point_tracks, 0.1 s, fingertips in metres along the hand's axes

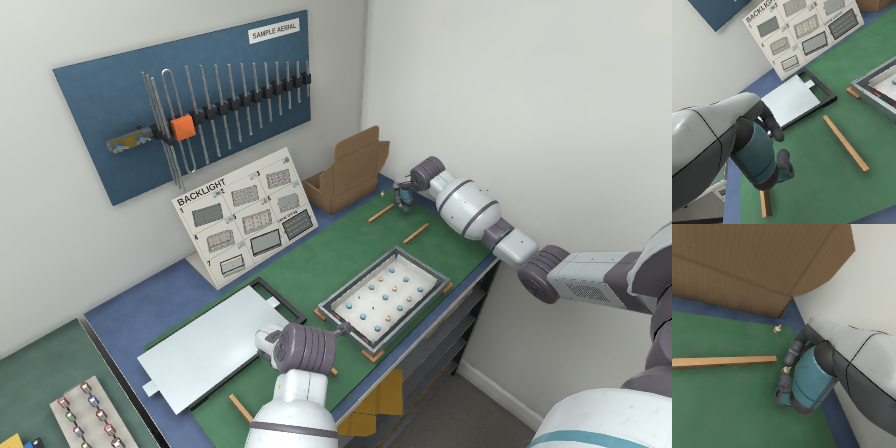R 238 -61 1488, -1 75 66, -19 -65 74, 7, tips 24 39 133, 26 77 135, 9 54 92. L -120 316 907, -1 75 66, 71 47 -53, 6, tips 24 -39 133, 26 -77 135, 8 -54 93. Base. Camera 1783, 1 -76 -65
0: (404.5, 178.9, 1.409)
1: (401.5, 208.4, 1.478)
2: (399.3, 203.9, 1.498)
3 thumb: (0.024, 0.039, 0.133)
4 index: (0.026, 0.077, 0.135)
5 middle: (0.009, 0.054, 0.092)
10: (276.3, 334.7, 0.828)
11: (284.8, 369.8, 0.900)
12: (277.3, 362.1, 0.914)
13 thumb: (0.024, -0.039, 0.133)
14 index: (0.026, -0.077, 0.135)
15 middle: (0.008, -0.054, 0.093)
base: (0.000, 0.000, 0.000)

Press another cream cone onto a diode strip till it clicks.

0: (404.2, 178.2, 1.407)
1: (401.3, 207.7, 1.477)
2: (399.2, 203.5, 1.495)
3 thumb: (0.024, 0.041, 0.133)
4 index: (0.026, 0.076, 0.136)
10: (276.3, 334.5, 0.828)
11: (284.8, 369.6, 0.900)
12: (277.1, 361.8, 0.914)
13 thumb: (0.025, -0.039, 0.133)
